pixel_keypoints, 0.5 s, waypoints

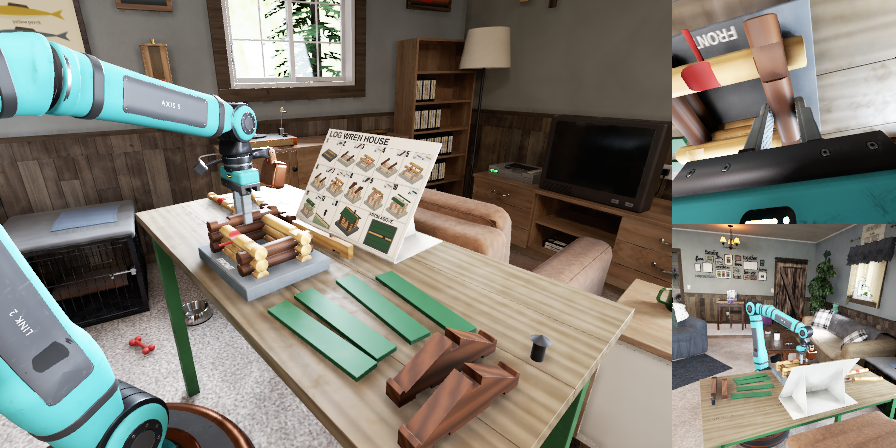R -225 -18 888, 2 93 37, -64 -27 72, 28. Camera 405, -2 -93 -37

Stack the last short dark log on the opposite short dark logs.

R402407495413485489401475501
